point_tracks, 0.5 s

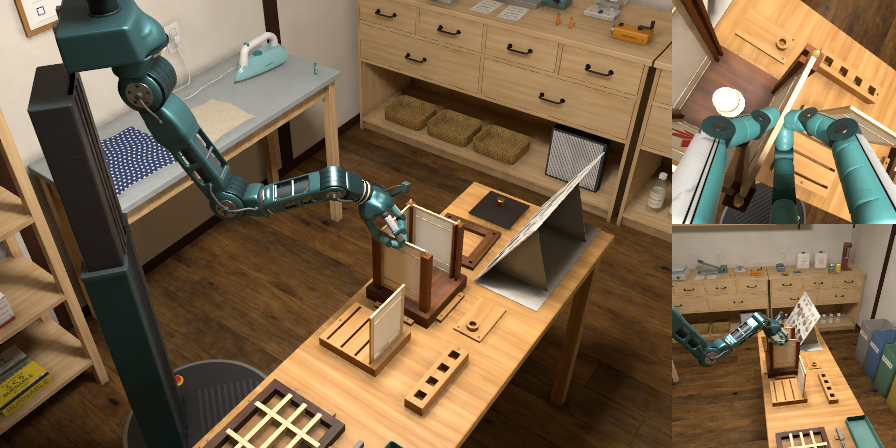R 159 45 1776, 54 80 27, -58 59 -57, 2, tips 0 -13 153, 7 4 151, -6 4 152. Base. Camera 1407, -5 -77 -63
0: (373.4, 202.4, 1.743)
1: (400.9, 238.3, 1.782)
2: (396.3, 243.6, 1.769)
3: (0.000, -0.013, 0.153)
4: (0.007, 0.004, 0.151)
5: (-0.006, 0.004, 0.152)
base: (0.000, 0.000, 0.000)

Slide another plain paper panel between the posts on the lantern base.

0: (373.3, 206.8, 1.751)
1: (400.5, 242.5, 1.790)
2: (396.4, 247.3, 1.778)
3: (0.000, -0.014, 0.153)
4: (0.006, 0.004, 0.151)
5: (-0.005, 0.004, 0.152)
